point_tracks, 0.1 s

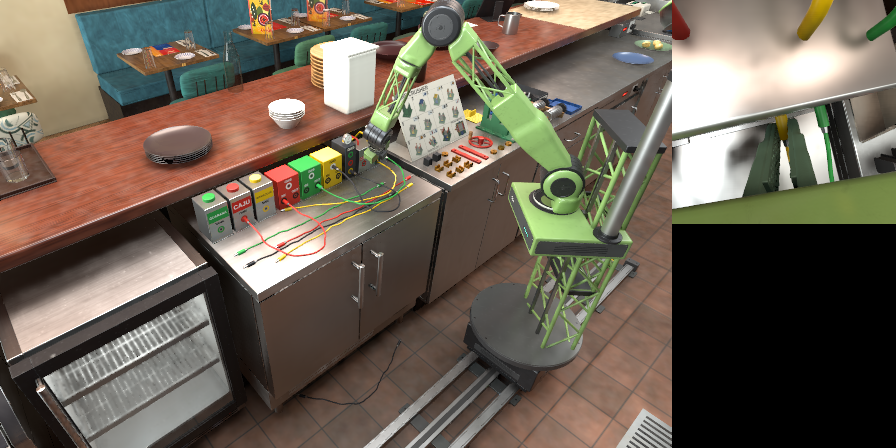R 175 -274 1987, 5 31 95, 68 -71 19, 12. Base. Camera 1913, -1 -79 -61
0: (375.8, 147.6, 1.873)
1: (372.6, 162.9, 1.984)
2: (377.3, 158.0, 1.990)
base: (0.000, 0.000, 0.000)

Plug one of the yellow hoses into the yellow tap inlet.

0: (375.9, 147.6, 1.873)
1: (373.6, 162.0, 1.985)
2: (376.7, 158.8, 1.988)
